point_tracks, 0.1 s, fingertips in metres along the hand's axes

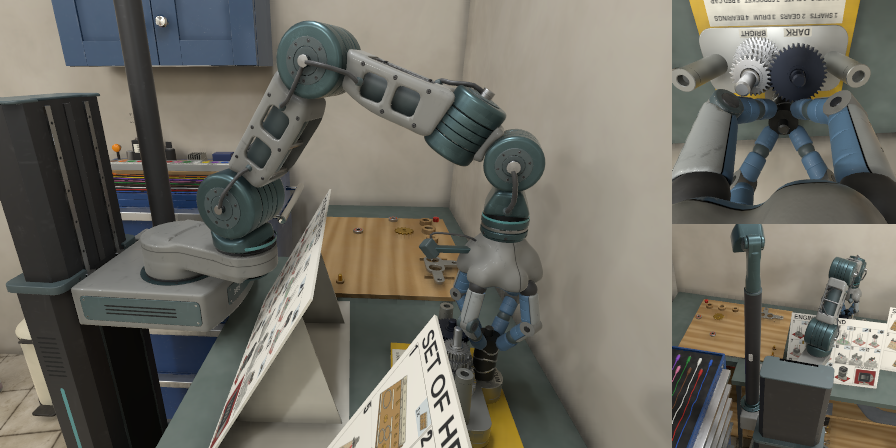R 229 162 607, 2 93 36, 79 -24 56, 27, tips 0 -24 156, 23 0 157, 0 22 157, -23 0 157. Base. Camera 1292, 0 -93 -36
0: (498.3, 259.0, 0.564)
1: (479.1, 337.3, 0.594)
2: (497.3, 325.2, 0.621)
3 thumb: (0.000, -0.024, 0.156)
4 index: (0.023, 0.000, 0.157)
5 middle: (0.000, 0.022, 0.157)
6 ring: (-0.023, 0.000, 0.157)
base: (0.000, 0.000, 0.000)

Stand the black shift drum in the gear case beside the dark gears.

0: (498.3, 259.5, 0.564)
1: (482.0, 335.8, 0.599)
2: (494.6, 327.4, 0.617)
3 thumb: (0.000, -0.016, 0.153)
4 index: (0.010, -0.002, 0.150)
5 middle: (0.000, 0.009, 0.150)
6 ring: (-0.010, -0.002, 0.151)
